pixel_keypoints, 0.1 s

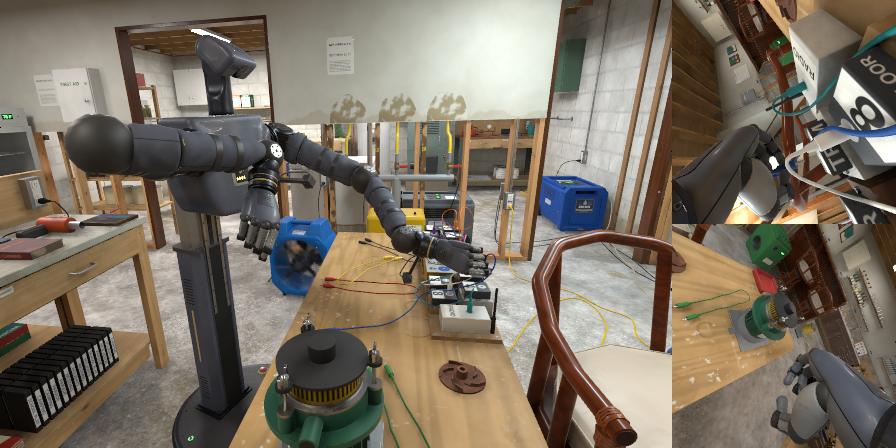R -157 69 741, -29 94 17, 34 27 -90, 7, tips 18 31 107, 18 64 108, 7 43 74, -10 40 66, -21 39 60. L 390 112 948, 96 15 23, -19 -24 95, 1, tips 17 -35 106, 18 -56 108, 6 -45 63, -11 -43 56, -22 -42 51. Base. Camera 532, -3 -95 -30

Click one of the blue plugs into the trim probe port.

R437465500t500499500i500500500m500500500r500500500l501500499 L608564503647570500651574507t501492496i502508495m500501501r500500500l501500499 B500500500
